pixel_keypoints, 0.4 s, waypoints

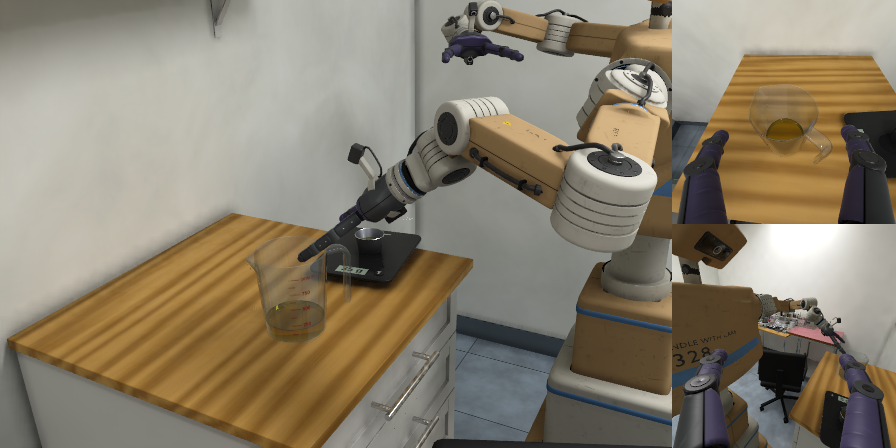R 295 -337 1393, 3 45 -89, -100 3 -2, 126, tips 0 -74 146, 0 74 147. L -13 17 1060, -69 47 55, 41 -37 83, 126, tips 0 75 146, 0 -74 147. Camera 612, -5 -92 -39

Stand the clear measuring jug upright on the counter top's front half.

R631231500679250500608252500 L550453497512485497473540497t500500500i500500500
